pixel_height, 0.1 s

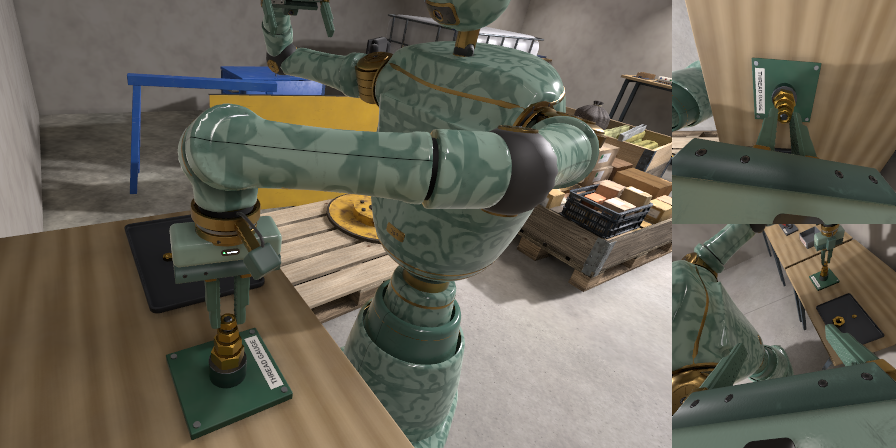R -58 88 929, 31 62 -72, -93 4 -37, 110. L -86 360 381, 1 100 0, -93 1 -38, 18. Camera 476, 6 50 86, 99 -13 0

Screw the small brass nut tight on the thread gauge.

R301027389 L225315117499558500492
